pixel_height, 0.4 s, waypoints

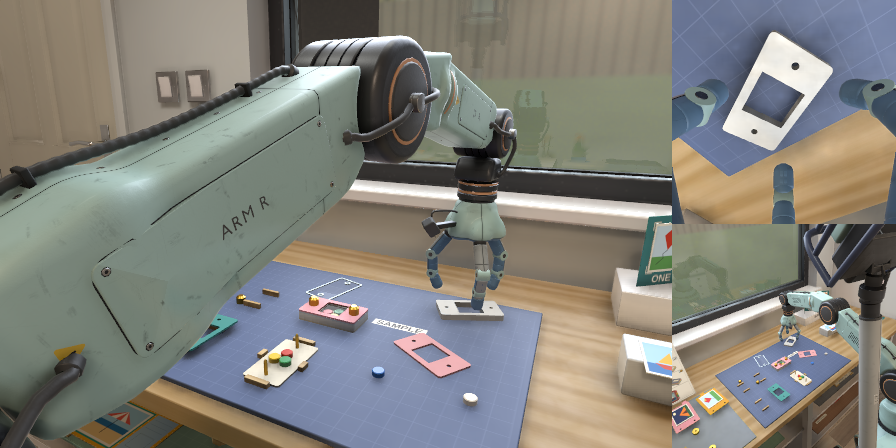R 220 290 684, -1 100 0, 4 0 100, 89, tips 0 -52 147, 45 26 146, -46 26 146. Base. Camera 338, 0 26 97, 100 0 0

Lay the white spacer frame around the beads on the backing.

R466301021499501500501t500500500i500500500m500500500
